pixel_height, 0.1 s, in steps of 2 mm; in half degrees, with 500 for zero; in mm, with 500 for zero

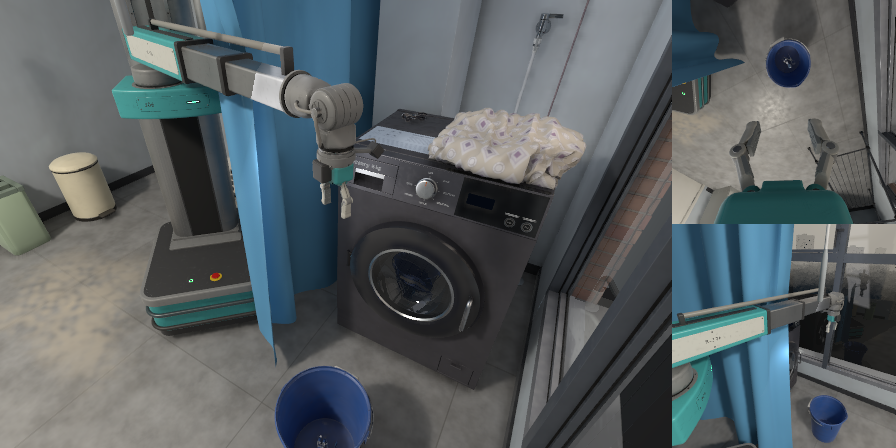R 2 374 593, 0 100 -1, 59 0 -80, 52. Camera 1292, 0 57 82, 100 -1 0

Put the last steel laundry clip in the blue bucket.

R345193459500502500501
